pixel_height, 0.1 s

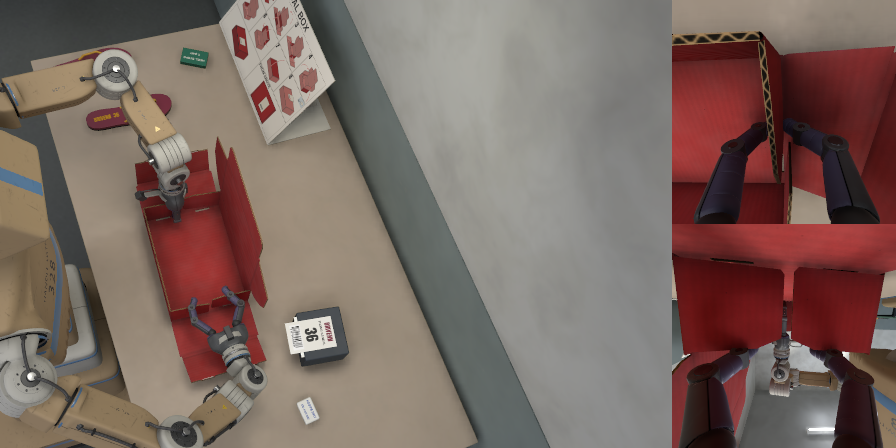R 22 1671 493, -41 21 89, -91 0 -42, 60, tips 0 -38 145, 0 38 146. L -86 1741 735, 1 100 -3, -33 3 94, 0, tips 0 5 144, 0 -10 147. Base. Camera 1760, 18 91 38, 98 -19 0

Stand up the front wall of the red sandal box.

R210297084499500500504t500497501i500502500 L173210018500500500506t500505500i500496499
